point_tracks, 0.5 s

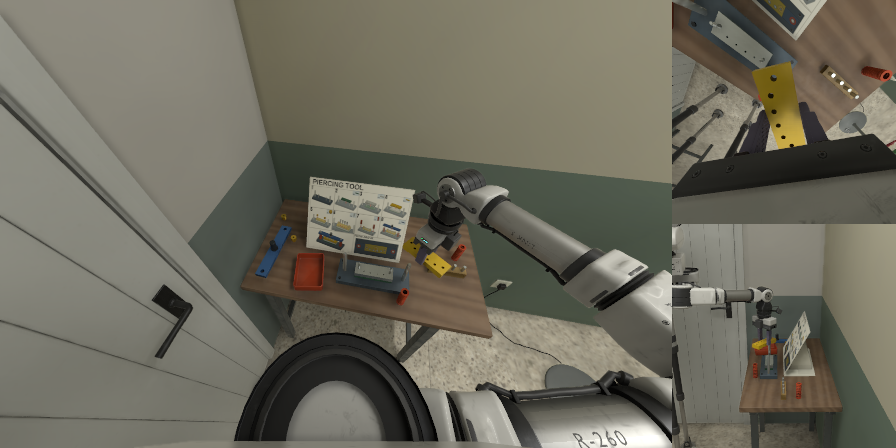R 239 80 605, 0 66 75, 78 -47 41, 41. Base. Head 0 49. Camera 712, 0 -66 -75
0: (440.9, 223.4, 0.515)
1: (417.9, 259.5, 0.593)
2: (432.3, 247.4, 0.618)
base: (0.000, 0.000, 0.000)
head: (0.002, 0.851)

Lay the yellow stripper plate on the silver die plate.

0: (391.4, 221.4, 0.561)
1: (382.4, 256.6, 0.635)
2: (385.2, 242.2, 0.667)
